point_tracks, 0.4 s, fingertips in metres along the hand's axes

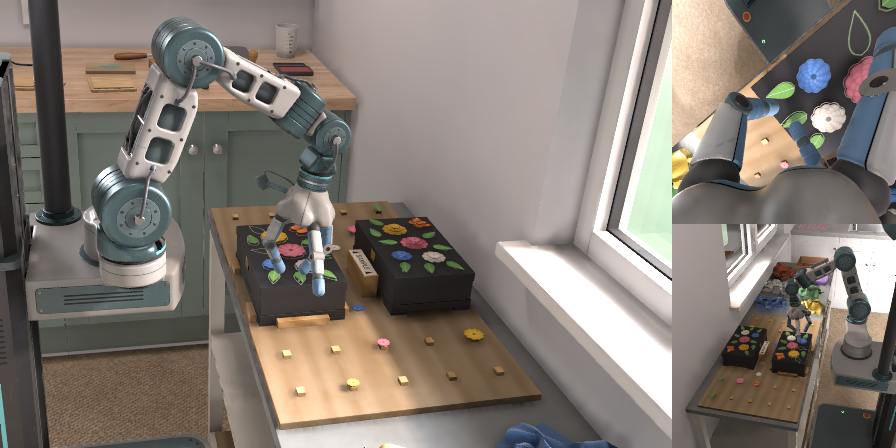R -81 77 1525, -25 91 33, 89 7 45, 27, tips 0 -23 157, 124 0 138, 0 24 157, -124 0 138. Base. Camera 837, 7 -91 -42
0: (306.4, 205.1, 1.485)
1: (279.7, 263.7, 1.515)
2: (302.7, 264.9, 1.536)
3 thumb: (0.000, -0.023, 0.157)
4 index: (0.124, 0.000, 0.138)
5 middle: (0.000, 0.024, 0.157)
6 ring: (-0.124, 0.000, 0.138)
base: (0.000, 0.000, 0.000)

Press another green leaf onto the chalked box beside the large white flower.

0: (306.4, 209.1, 1.489)
1: (278.5, 267.2, 1.516)
2: (301.4, 268.9, 1.538)
3 thumb: (0.000, -0.022, 0.157)
4 index: (0.123, 0.000, 0.138)
